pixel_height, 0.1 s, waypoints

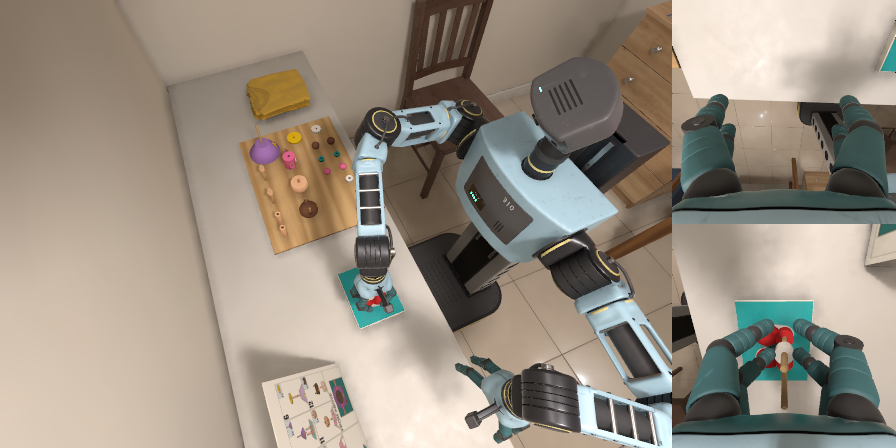R 80 833 211, 8 98 -19, -93 0 -37, 19, tips 19 -18 131, 19 17 131, -19 18 131, -19 -18 131. L 283 734 -9, 0 100 0, -39 0 92, 112, tips 19 66 131, 19 -66 131, -19 -66 131, -19 66 131. Base. Camera 945, -2 89 46, 100 2 0

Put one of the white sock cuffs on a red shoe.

R371302077500500501500t500501500i500500501m500496498r500504499 L486396211500500500500 B500500499
